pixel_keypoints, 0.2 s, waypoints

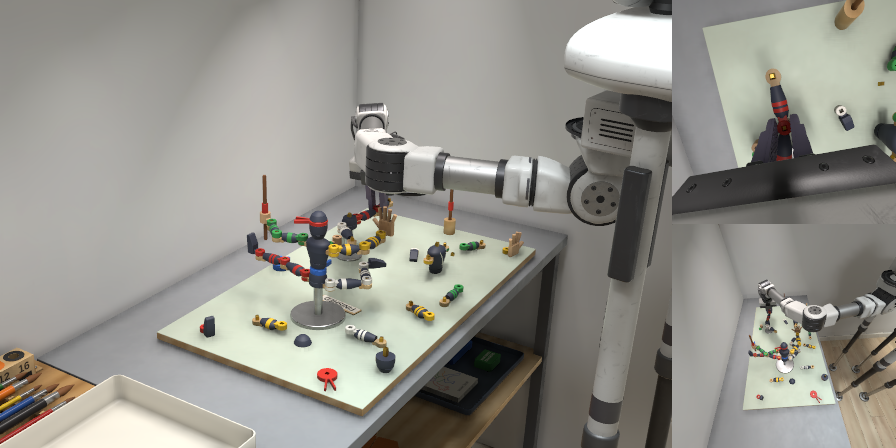R 97 -43 2065, 8 84 54, 88 19 -43, 18. Base. Camera 866, 1 -92 -38

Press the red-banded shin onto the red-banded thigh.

R537402500536468498545471502 B500500500
